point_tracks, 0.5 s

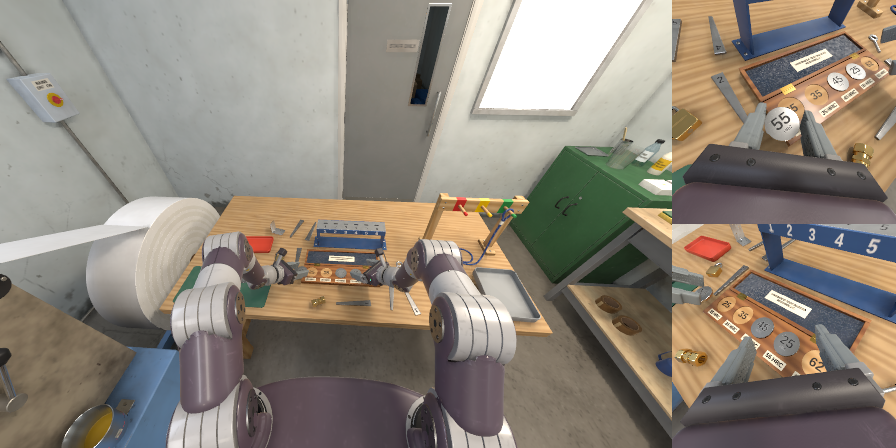R 106 184 927, -53 0 85, 76 -45 47, 84. L -149 191 948, 56 4 83, 72 48 -50, 49. Base. Camera 1703, 0 -73 -69
0: (381.0, 273.0, 0.825)
1: (351.6, 274.6, 0.902)
2: (369.3, 260.9, 0.951)
10: (278.1, 272.2, 0.848)
11: (305.1, 273.0, 0.930)
12: (294.7, 263.4, 0.965)
base: (0.000, 0.000, 0.000)

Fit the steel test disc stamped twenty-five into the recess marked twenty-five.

0: (381.0, 273.0, 0.824)
1: (351.5, 274.5, 0.902)
2: (369.3, 260.9, 0.951)
10: (247.4, 288.1, 0.789)
11: (274.4, 280.8, 0.893)
12: (262.4, 275.4, 0.911)
base: (0.000, 0.000, -0.001)
